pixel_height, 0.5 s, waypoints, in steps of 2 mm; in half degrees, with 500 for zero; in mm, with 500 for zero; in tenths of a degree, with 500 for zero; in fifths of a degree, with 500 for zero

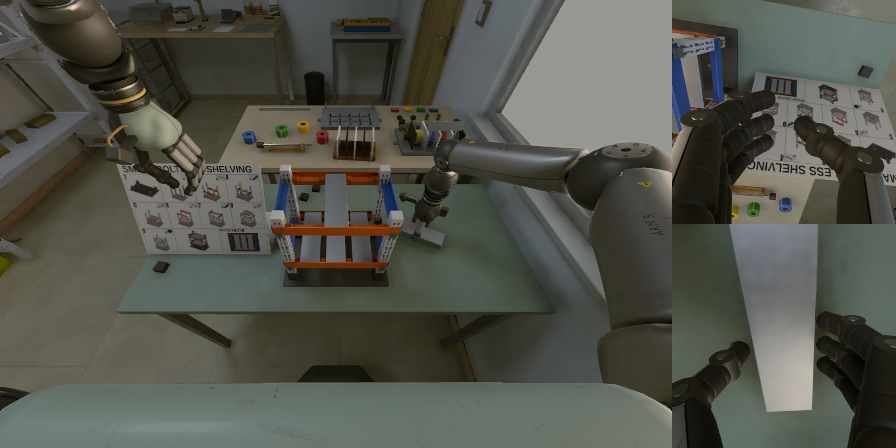R 290 645 484, 0 100 0, 45 0 89, 59, tips 0 -40 145, 23 36 147, 0 37 147, -23 38 147. L -302 299 342, -1 100 0, -100 -1 -6, 17, tips 0 18 145, 23 -17 146, 0 -16 146, -23 -16 147. Base. Head 0 52. Camera 1420, 0 79 62, 100 0 0

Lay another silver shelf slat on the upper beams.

R417228386501500500474t500541486i500475495m500475495r500474495 L181180560500500498499t500500500i500501500m500500500r500501500 B500500500
